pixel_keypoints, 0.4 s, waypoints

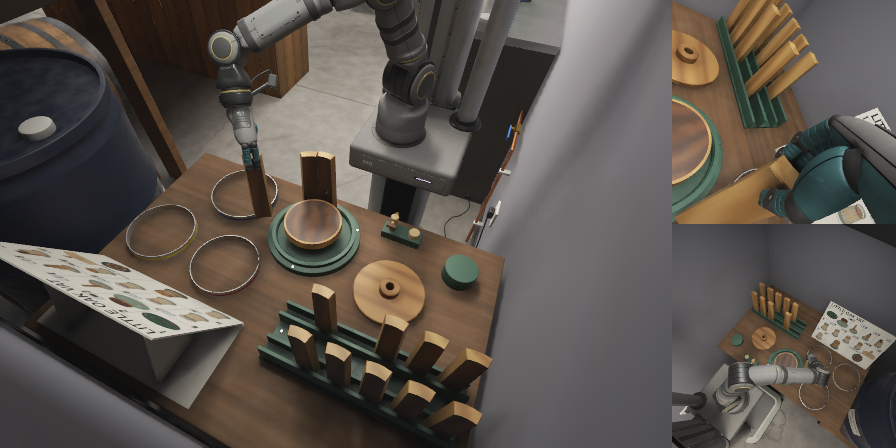R -177 -135 780, -3 61 79, 19 78 -59, 13, tips 12 27 104, 19 53 105, 5 52 105. Base. Camera 1557, 2 -63 -78

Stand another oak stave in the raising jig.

R443317561445381548449389560t502521492i499489496m500489495 B500500500
